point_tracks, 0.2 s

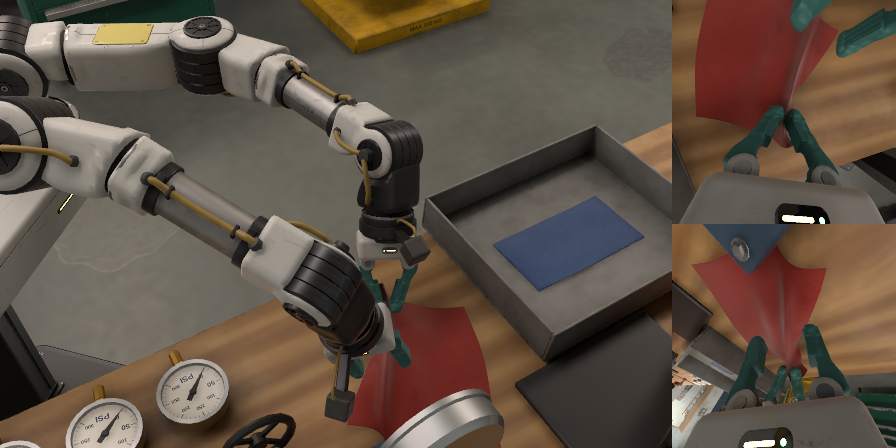R 48 156 795, 33 52 79, -94 27 22, 41. L 64 98 869, 2 95 30, -100 3 -3, 2. Camera 757, 0 -68 -73
0: (343.5, 315.4, 0.701)
1: (402.4, 352.9, 0.789)
2: (352.2, 364.8, 0.802)
10: (386.9, 209.1, 0.833)
11: (377.4, 301.0, 0.869)
12: (395.0, 300.5, 0.869)

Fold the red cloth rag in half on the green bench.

0: (343.5, 315.1, 0.701)
1: (402.4, 352.6, 0.789)
2: (352.2, 364.5, 0.802)
10: (387.1, 207.1, 0.834)
11: (378.4, 299.0, 0.870)
12: (394.3, 298.5, 0.870)
